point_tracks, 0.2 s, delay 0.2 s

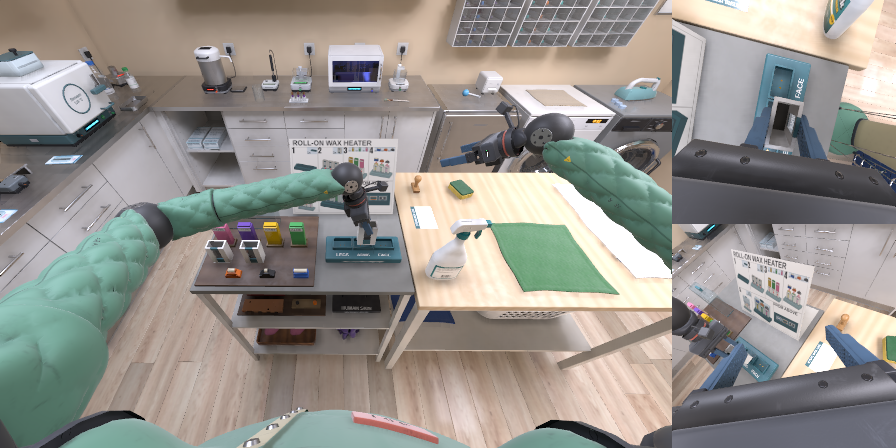R 344 -197 728, -58 0 82, 72 -47 51, 110. L 107 7 832, 37 63 68, -2 74 -67, 36. Base. Camera 1672, 0 -67 -74
0: (501.5, 143.8, 0.630)
1: (443.6, 162.3, 0.695)
2: (465.3, 147.0, 0.761)
10: (356.1, 200.2, 0.750)
11: (368.3, 231.8, 0.814)
12: (367.1, 219.1, 0.851)
base: (0.000, 0.000, 0.000)

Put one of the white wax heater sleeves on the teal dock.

0: (501.8, 143.7, 0.630)
1: (443.8, 162.2, 0.695)
2: (465.5, 146.9, 0.761)
10: (379.0, 200.5, 0.762)
11: (389.4, 230.1, 0.830)
12: (387.6, 220.2, 0.859)
base: (0.000, 0.000, 0.001)
